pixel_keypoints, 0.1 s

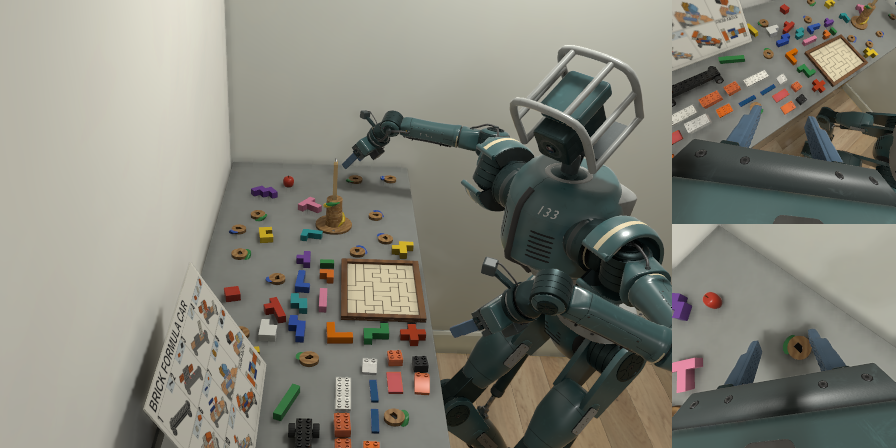R 55 -199 2454, -53 47 71, 61 -38 70, 66. L 247 184 1450, -51 35 79, 72 -33 61, 62. Base. Camera 1135, 3 -86 -50

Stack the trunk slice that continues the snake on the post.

R536378502507413507527402504 L676620500 B500500500
